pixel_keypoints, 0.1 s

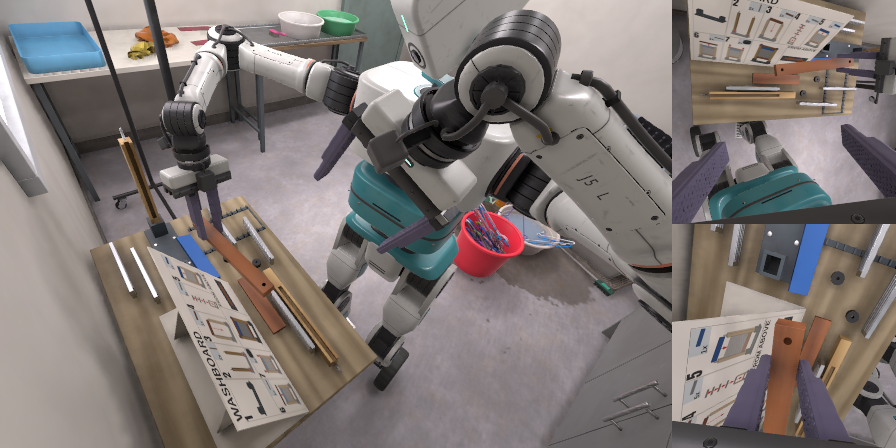R -295 15 746, -3 83 56, 65 -41 64, 30. L 27 -23 456, -38 35 85, -65 -76 2, 128. Base. Camera 832, 13 -70 -71

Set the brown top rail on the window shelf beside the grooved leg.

R386454553390521560398516534 L564411500485417500552533500 B500500500
